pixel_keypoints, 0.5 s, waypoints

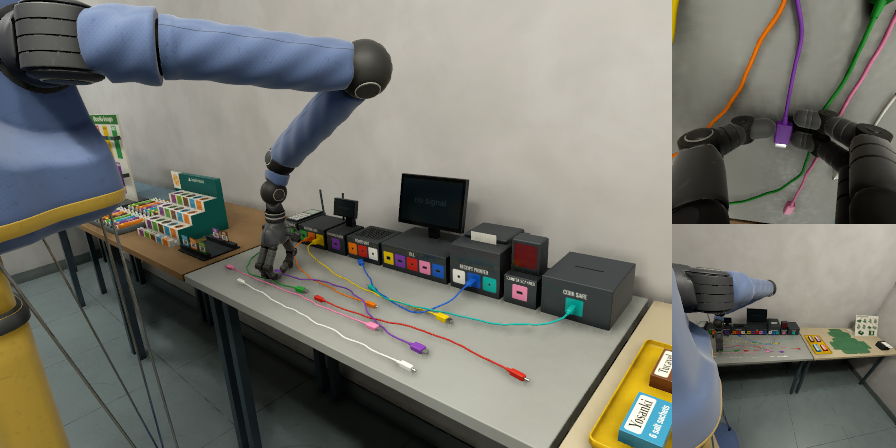R -175 155 1419, 2 94 35, -53 30 -79, 18, tips 0 -21 159, 15 20 159, -15 19 160. Base. Camera 570, -9 -95 -31

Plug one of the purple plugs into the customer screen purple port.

R440520500446570498440577503t500498500i500493501m500501500 B500500500
